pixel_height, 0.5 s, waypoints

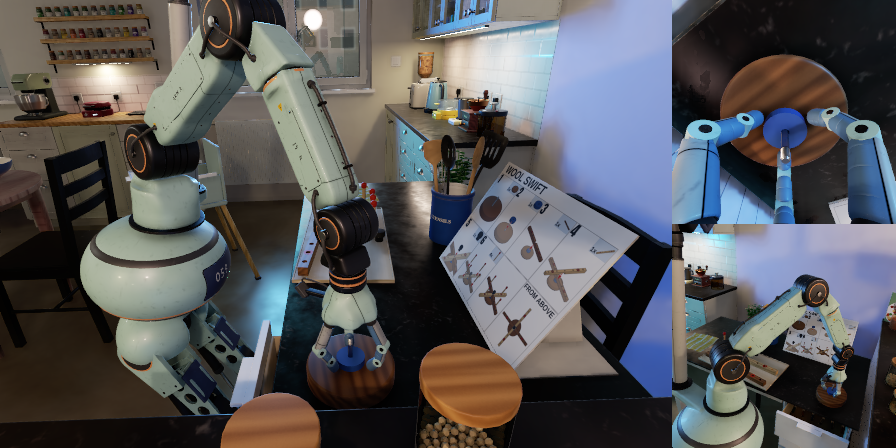R 13 481 520, 2 100 1, 84 -2 53, 58, tips 0 -35 146, 33 19 146, -32 19 146. Base. Camera 527, -1 40 92, 100 3 0

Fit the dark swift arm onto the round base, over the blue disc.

R349333092500500500503t500496501i501500501m499500500 B500500500
